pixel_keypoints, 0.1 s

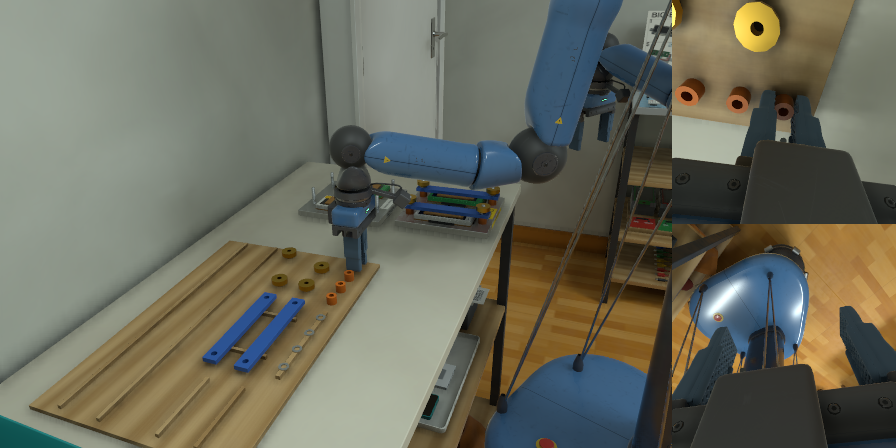R 635 -209 1453, 6 90 44, 87 -26 42, 94. L 38 69 1091, 6 90 44, 39 -42 82, 17. Base. Camera 567, -6 -90 -44

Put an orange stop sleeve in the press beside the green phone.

R757303500 L516459496522541494515553499 B500500500
